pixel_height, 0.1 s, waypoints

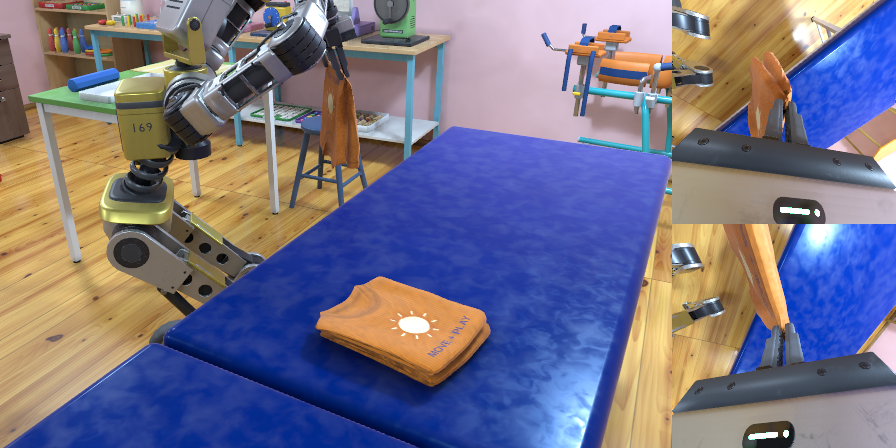R 12 307 1481, 30 95 7, 93 -31 21, 6. L -24 308 1640, 30 95 7, 93 -31 21, 6. Base. Camera 615, -1 43 90, 100 1 0

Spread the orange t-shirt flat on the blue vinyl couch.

R342073307500500500501 L327060307500500500499 B525503582
